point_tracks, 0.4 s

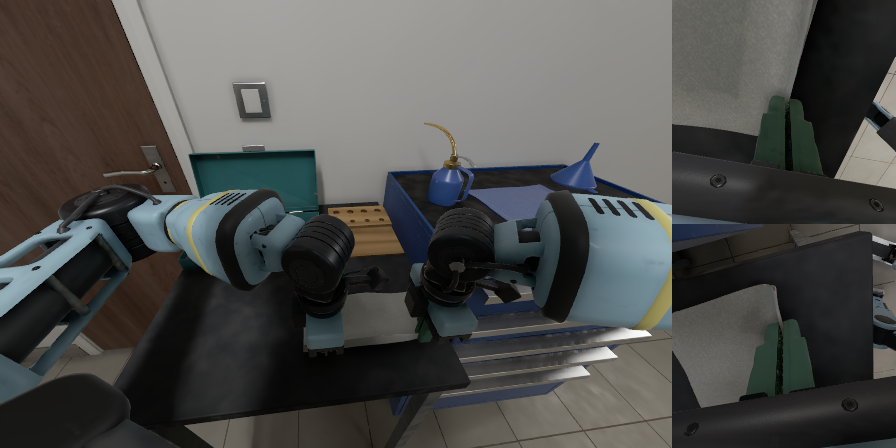R 156 194 399, 0 81 58, 10 58 -81, 2. L -17 204 385, 1 82 58, 10 57 -81, 2. Base. Head 20 36. Camera 415, 0 -81 -58
0: (440.9, 288.3, 0.330)
1: (420.0, 325.7, 0.408)
2: (425.1, 337.7, 0.391)
10: (322.0, 297.9, 0.316)
11: (325.3, 348.0, 0.377)
12: (324.5, 335.2, 0.394)
base: (0.000, 0.000, 0.000)
head: (0.351, 0.620)

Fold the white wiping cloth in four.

0: (440.7, 289.3, 0.329)
1: (419.7, 326.3, 0.409)
2: (425.1, 338.9, 0.390)
10: (322.2, 299.4, 0.315)
11: (325.5, 349.8, 0.375)
12: (324.6, 336.3, 0.394)
